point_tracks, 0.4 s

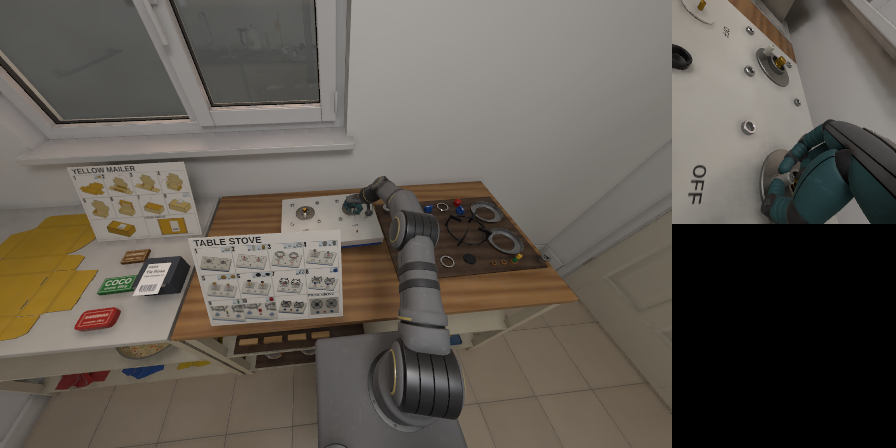R 68 -52 949, 2 57 82, -86 -41 31, 3, tips 15 27 91, 15 49 92, 5 37 56. Base. Head -6 49. Camera 753, 0 -66 -75
0: (352.3, 191.3, 0.850)
1: (353.4, 211.8, 0.945)
2: (348.6, 209.6, 0.952)
3: (0.015, 0.027, 0.091)
4: (0.015, 0.049, 0.092)
5: (0.005, 0.037, 0.056)
base: (0.000, 0.000, 0.000)
head: (-0.099, 0.851)

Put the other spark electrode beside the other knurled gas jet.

0: (352.3, 191.3, 0.850)
1: (354.5, 212.3, 0.944)
2: (347.5, 209.2, 0.954)
3: (0.014, 0.021, 0.091)
4: (0.014, 0.055, 0.092)
5: (0.005, 0.037, 0.060)
